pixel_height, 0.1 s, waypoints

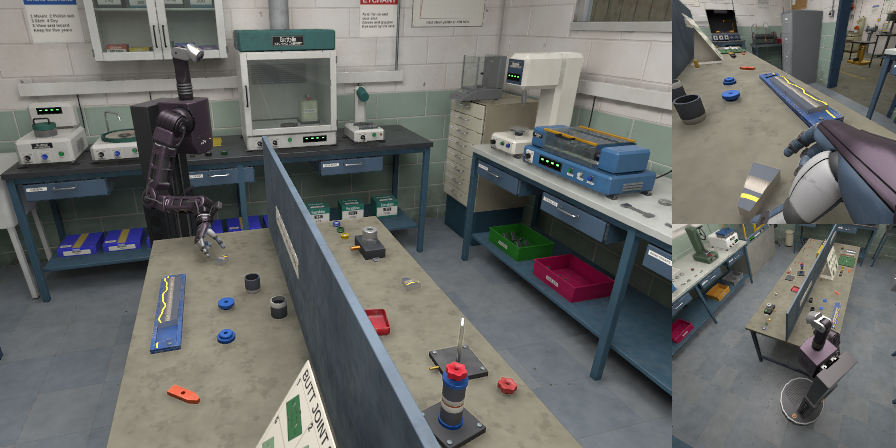R -453 769 1528, 58 75 -31, -47 0 -88, 46, tips 13 -1 104, 13 79 106, 5 37 62, -8 34 55, -18 32 50. Base. Camera 812, 0 40 92, 100 1 0

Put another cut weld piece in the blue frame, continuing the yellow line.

R215251038500500500499t500500500i500499500m500500500r500500499l500500500 B500500500
